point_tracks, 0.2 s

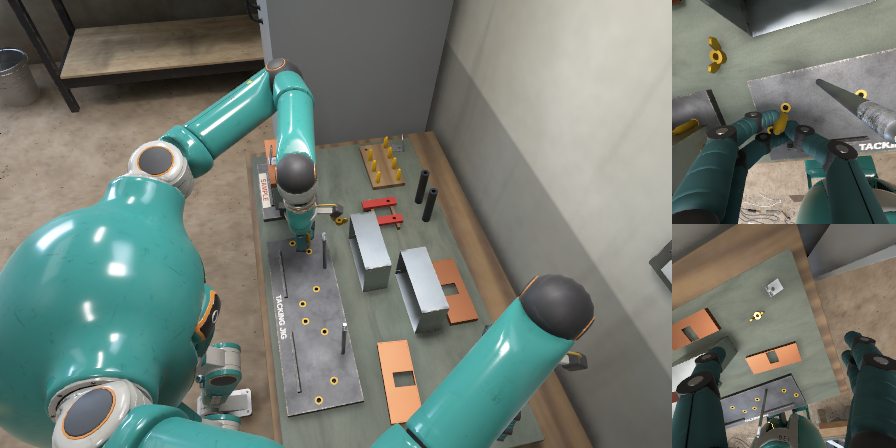R 233 233 654, -1 61 79, -17 78 -60, 126, tips 0 -75 146, 12 74 147, -12 74 147. L -69 34 958, 0 52 85, -7 85 -52, 0, tips 0 8 145, 12 -13 147, -12 -2 143. Base. Camera 854, 1 -61 -79
0: (517.6, 347.5, 0.559)
1: (488.0, 333.0, 0.698)
2: (492.5, 430.0, 0.610)
3: (0.000, -0.075, 0.146)
4: (0.012, 0.074, 0.147)
5: (-0.012, 0.074, 0.147)
10: (299.8, 208.6, 0.856)
11: (303.3, 242.4, 0.953)
12: (304.2, 234.5, 0.964)
13: (0.000, 0.008, 0.145)
14: (0.012, -0.013, 0.147)
15: (-0.012, -0.002, 0.143)
base: (0.000, 0.000, 0.000)

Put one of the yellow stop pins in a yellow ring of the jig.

10: (299.2, 212.0, 0.858)
11: (303.5, 244.0, 0.957)
12: (304.4, 236.0, 0.967)
13: (0.000, 0.000, 0.142)
14: (0.012, 0.000, 0.142)
15: (-0.012, 0.000, 0.143)
